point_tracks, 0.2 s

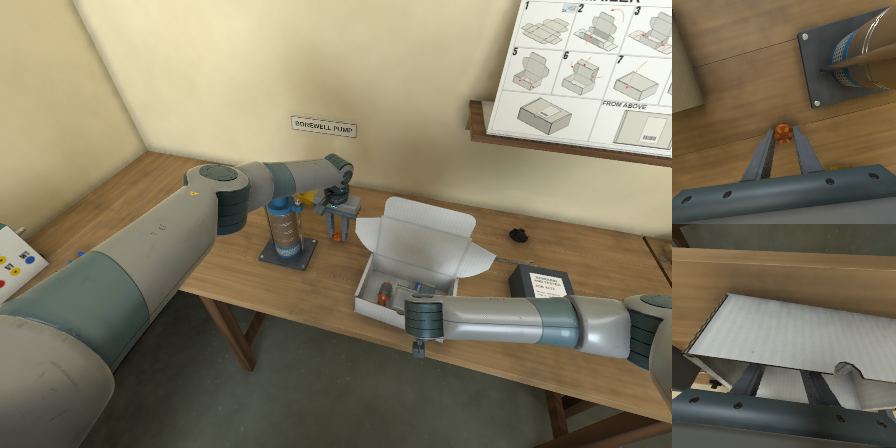R 230 189 807, 26 7 96, -93 -26 27, 56. L 7 32 959, 3 64 77, -93 -27 26, 33. Base. Camera 728, 0 -71 -71
0: (421.7, 301.6, 0.691)
1: (435.2, 298.0, 0.797)
2: (406.7, 288.9, 0.817)
10: (336.4, 207.3, 0.867)
11: (329.7, 230.7, 0.966)
12: (345.1, 235.3, 0.953)
base: (0.000, 0.000, 0.000)

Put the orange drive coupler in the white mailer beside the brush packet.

0: (424.3, 296.6, 0.664)
1: (438.5, 293.8, 0.770)
2: (407.4, 284.1, 0.791)
10: (335.2, 192.7, 0.811)
11: (329.1, 219.4, 0.909)
12: (343.9, 223.7, 0.896)
